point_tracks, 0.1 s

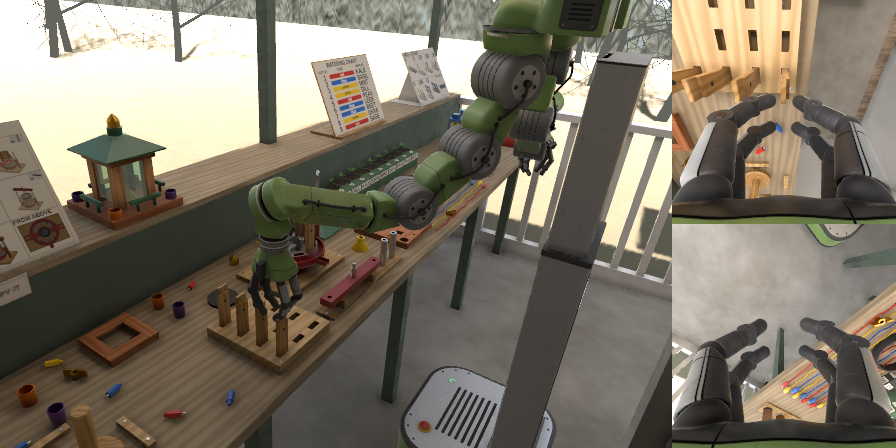R 742 -201 1796, -4 89 44, -98 4 -18, 35, tips 18 -26 147, 18 26 147, -18 26 147, -18 -26 147. L -130 181 1023, -4 89 45, 83 28 -48, 17, tips 18 17 146, 18 -17 147, -18 -17 147, -18 17 147. Base. Camera 785, 5 -90 -44
0: (539.6, 138.5, 1.743)
1: (538.8, 169.4, 1.802)
2: (525.4, 169.7, 1.791)
3: (0.018, -0.026, 0.147)
4: (0.018, 0.026, 0.147)
5: (-0.018, 0.026, 0.147)
6: (-0.018, -0.026, 0.147)
10: (273.5, 259.1, 0.970)
11: (281.2, 310.5, 1.014)
12: (267.7, 304.2, 1.032)
13: (0.018, 0.017, 0.146)
14: (0.018, -0.017, 0.147)
15: (-0.018, -0.017, 0.147)
16: (-0.018, 0.017, 0.147)
base: (0.000, 0.000, 0.000)

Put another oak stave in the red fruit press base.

0: (539.7, 138.5, 1.743)
1: (538.9, 169.4, 1.801)
2: (525.4, 169.7, 1.791)
10: (273.9, 259.0, 0.971)
11: (281.3, 310.4, 1.015)
12: (267.8, 304.0, 1.033)
